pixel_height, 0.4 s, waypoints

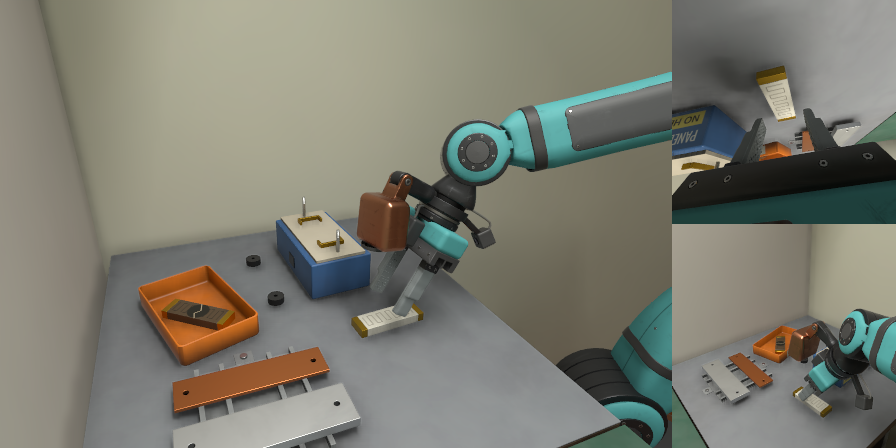R 78 355 533, -48 85 -21, 41 0 -91, 54. Camera 402, 0 42 91, 100 0 0

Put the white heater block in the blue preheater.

R387312016500499499500
